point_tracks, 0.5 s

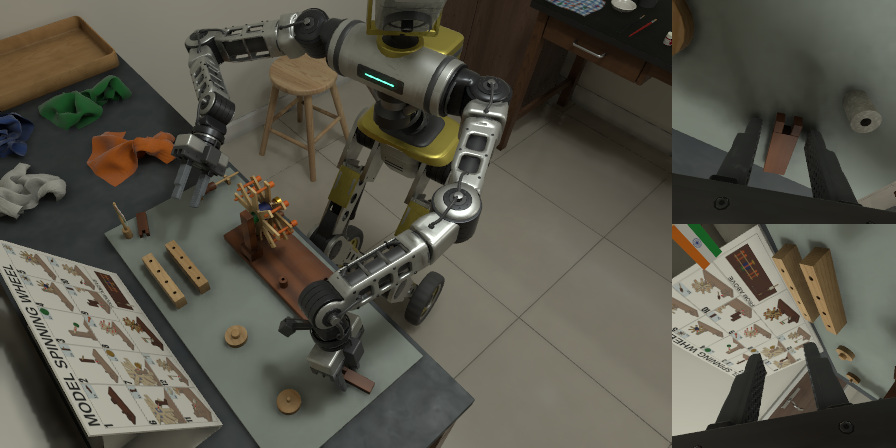R -312 -54 1070, -26 94 -23, 57 34 74, 36. L 21 278 954, 21 72 67, 48 -67 57, 40. Base. Camera 938, 2 -64 -77
0: (203.7, 145.0, 1.098)
1: (174.5, 191.8, 1.049)
2: (195.8, 202.0, 1.091)
10: (332.7, 335.5, 0.875)
11: (353.7, 359.2, 0.971)
12: (338.5, 386.0, 0.937)
base: (0.000, 0.000, 0.000)

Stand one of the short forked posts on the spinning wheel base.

0: (203.7, 145.0, 1.098)
1: (174.5, 191.7, 1.049)
2: (195.7, 201.9, 1.091)
10: (333.1, 333.9, 0.873)
11: (348.7, 366.8, 0.958)
12: (343.7, 375.8, 0.946)
